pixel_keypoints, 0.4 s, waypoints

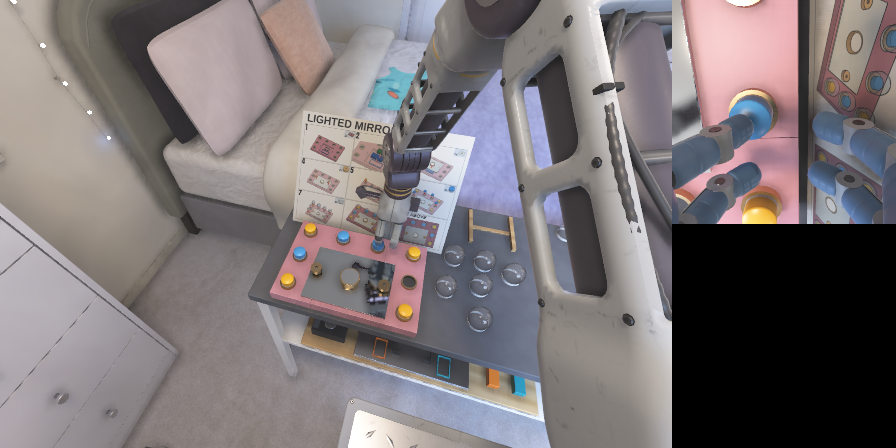R 132 25 773, 0 65 76, 29 -73 62, 37, tips 18 -27 146, 18 26 147, -18 24 146, -18 -24 147. Base. Camera 673, 0 -64 -76

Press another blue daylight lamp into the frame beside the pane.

R557470514549530517552508510t501502501i500499500m500501500r500499500 B500500500
